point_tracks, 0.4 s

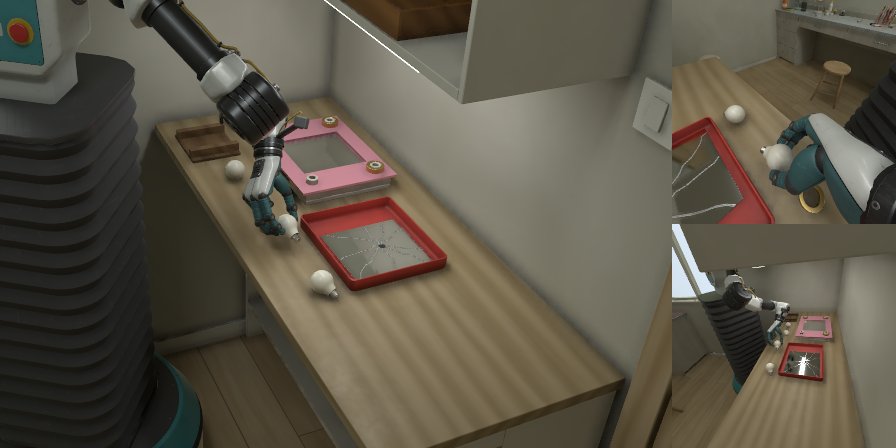R -104 -2 1760, 43 86 28, -56 50 -66, 36, tips 15 20 124, 24 71 125, 5 71 126, -10 41 57, -22 41 52. Base. Camera 1033, 6 -83 -55
0: (257.0, 170.1, 1.726)
1: (292.1, 215.2, 1.778)
2: (275.5, 228.9, 1.741)
3: (0.015, 0.020, 0.124)
4: (0.024, 0.071, 0.125)
5: (0.005, 0.071, 0.126)
6: (-0.010, 0.041, 0.057)
7: (-0.022, 0.041, 0.052)
base: (0.000, 0.000, 0.000)

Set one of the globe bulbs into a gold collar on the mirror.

0: (286.6, 133.6, 1.790)
1: (309.5, 183.1, 1.842)
2: (293.7, 190.6, 1.823)
3: (0.016, 0.047, 0.117)
4: (0.022, 0.057, 0.122)
5: (0.005, 0.058, 0.121)
6: (-0.011, 0.043, 0.055)
7: (-0.022, 0.042, 0.051)
